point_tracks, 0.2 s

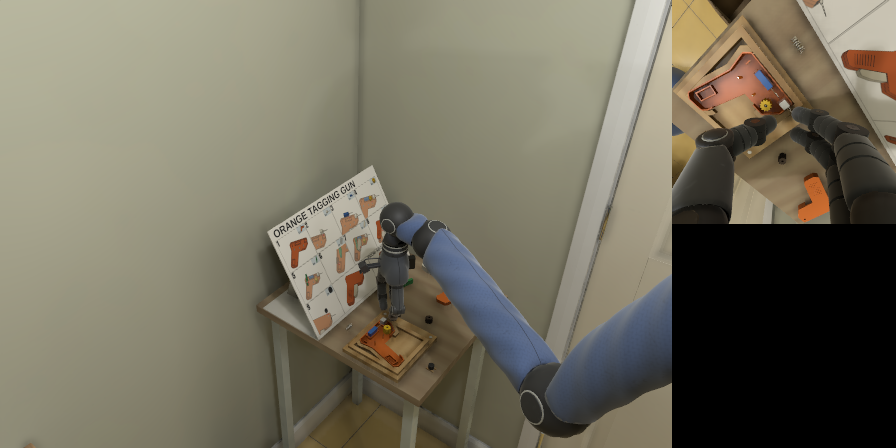R 137 207 1464, 1 83 56, -15 -55 82, 18, tips 0 -21 177, 15 19 178, -15 19 178. Base. Camera 1056, -1 -83 -56
0: (392.7, 268.7, 1.396)
1: (392.2, 311.9, 1.448)
2: (388.7, 301.6, 1.479)
3: (0.000, -0.021, 0.177)
4: (0.015, 0.019, 0.178)
5: (-0.015, 0.019, 0.178)
base: (0.000, 0.000, 0.000)

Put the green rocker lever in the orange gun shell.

0: (398.3, 254.7, 1.437)
1: (398.2, 297.3, 1.488)
2: (393.1, 287.8, 1.519)
3: (0.000, -0.021, 0.176)
